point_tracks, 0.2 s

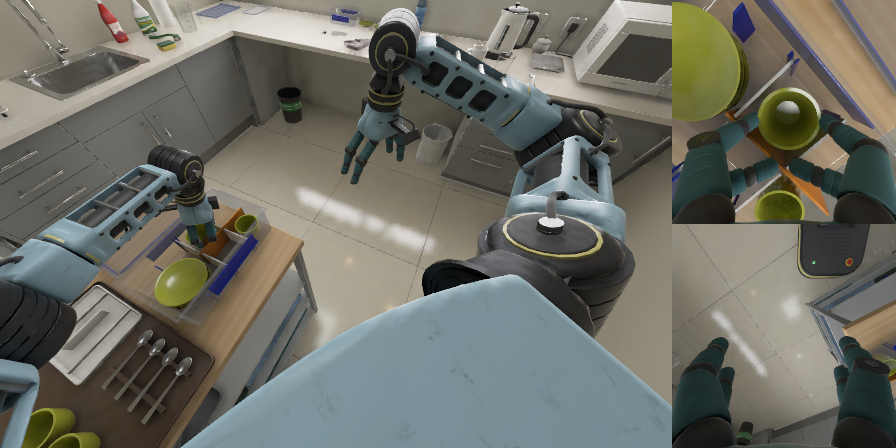R 85 -140 510, 0 56 83, -83 46 -31, 112, tips 19 -66 131, 19 66 131, -19 66 131, -19 -66 131. L -347 23 601, -19 61 77, -38 -77 51, 58, tips 18 42 131, 19 -32 132, -19 -13 105, -19 13 106. Base. Camera 578, 0 -55 -83
0: (381.5, 110.1, 0.410)
1: (394.2, 151.1, 0.530)
2: (348.8, 172.8, 0.490)
3: (0.019, -0.066, 0.131)
4: (0.019, 0.066, 0.131)
5: (-0.019, 0.066, 0.131)
6: (-0.019, -0.066, 0.131)
10: (192.0, 201.0, 0.508)
11: (204.2, 220.5, 0.620)
12: (206.8, 243.5, 0.581)
13: (0.018, 0.042, 0.131)
14: (0.019, -0.032, 0.132)
15: (-0.019, -0.013, 0.105)
16: (-0.019, 0.013, 0.106)
base: (0.000, 0.000, 0.000)

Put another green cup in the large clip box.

0: (381.6, 110.1, 0.410)
1: (394.2, 151.1, 0.530)
2: (348.8, 172.8, 0.490)
10: (194.6, 204.1, 0.517)
11: (206.3, 224.8, 0.625)
12: (208.5, 243.2, 0.593)
13: (0.018, 0.034, 0.131)
14: (0.019, -0.019, 0.129)
15: (-0.019, -0.013, 0.106)
16: (-0.019, 0.013, 0.107)
